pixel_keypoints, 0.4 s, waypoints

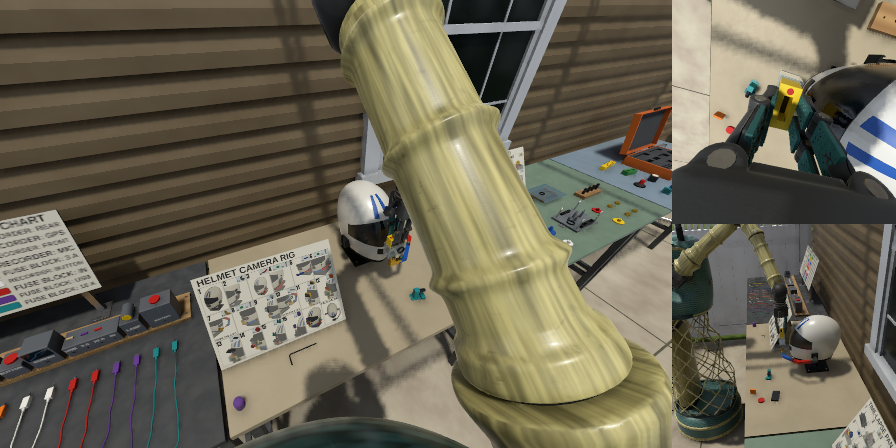R 203 29 867, 0 77 64, -43 -58 69, 25. Base. Head -15 40. Camera 1683, 0 -77 -64

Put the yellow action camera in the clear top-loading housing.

R565476518564527513554512520 B500500500
